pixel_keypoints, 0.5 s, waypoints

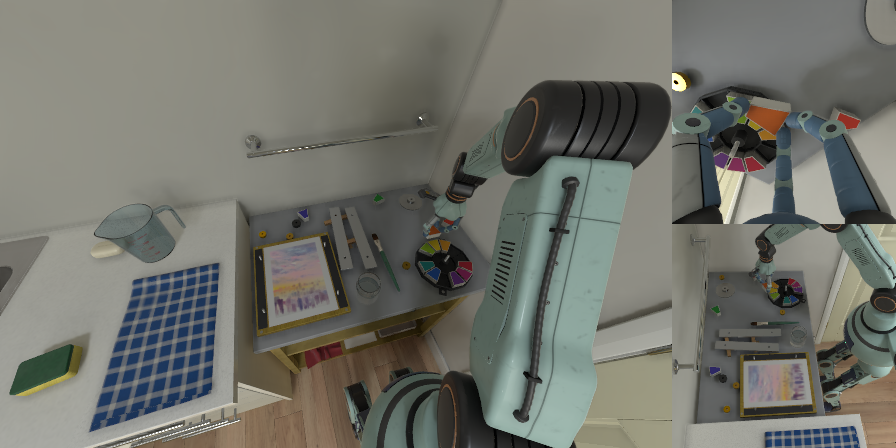R 348 12 793, 1 61 79, 88 -38 28, 34, tips 0 -51 147, 11 5 146, -10 5 146. Base. Camera 700, 0 -63 -78

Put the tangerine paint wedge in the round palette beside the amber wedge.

R641489478621527481627517482t500506499i500497499m500497499 B500500500
